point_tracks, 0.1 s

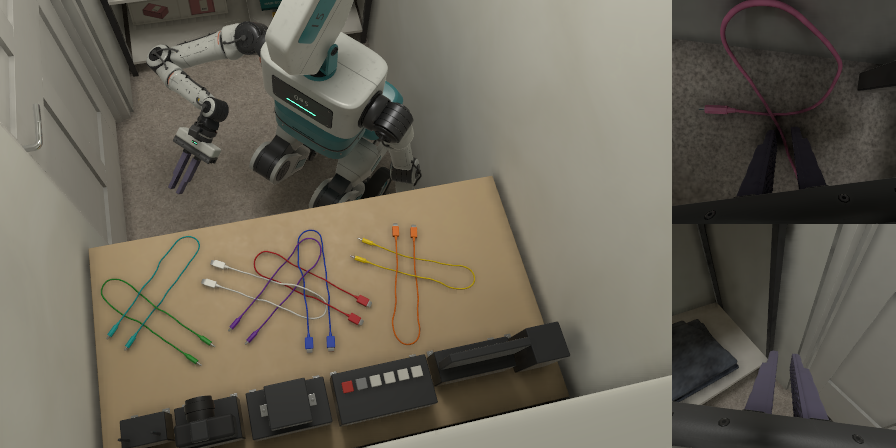R -468 -108 1742, -49 84 25, -83 -53 17, 18. L 270 126 2382, 9 36 93, 46 82 -36, 21. Base. Camera 2255, 5 -37 -93
0: (193.2, 150.9, 1.712)
1: (180.8, 189.6, 1.739)
2: (170.8, 182.9, 1.746)
10: (402.6, 244.9, 2.271)
11: (404.7, 258.7, 2.375)
12: (399.6, 250.2, 2.390)
base: (0.000, 0.000, 0.000)

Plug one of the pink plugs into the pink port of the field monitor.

0: (193.2, 151.0, 1.712)
1: (180.9, 189.7, 1.739)
2: (170.8, 183.0, 1.746)
10: (402.6, 244.7, 2.271)
11: (403.4, 256.3, 2.379)
12: (400.9, 252.1, 2.386)
